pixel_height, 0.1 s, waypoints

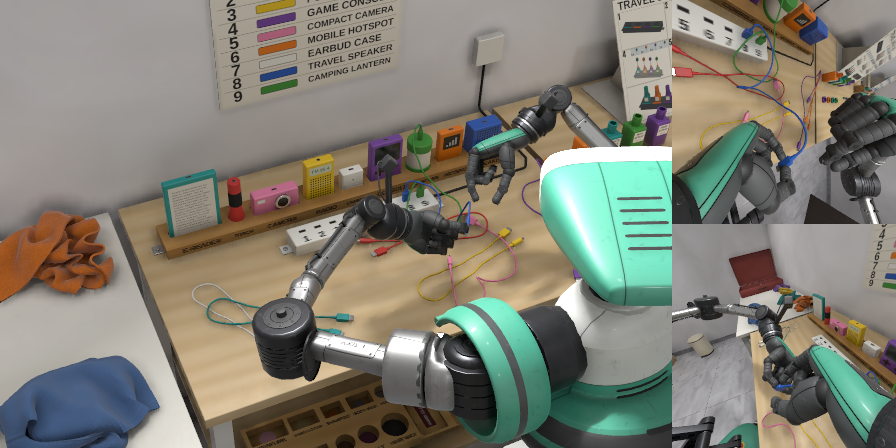R 281 1108 1297, -13 67 -73, -98 0 18, 12, tips 16 28 124, 16 65 125, 6 44 74, -10 40 66, -21 39 59. L 256 1169 1269, 98 6 -17, -7 -74 -66, 2, tips 18 -34 106, 18 -57 108, 6 -45 63, -10 -42 56, -22 -41 51. Base. Camera 1324, 0 67 74, 100 -1 0

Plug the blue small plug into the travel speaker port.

R484196214500500500501t500499500i500500500m500500500r500500499l500500499 L471228156500501495498t501491495i502509495m500500500r500500500l501500501 B500499500
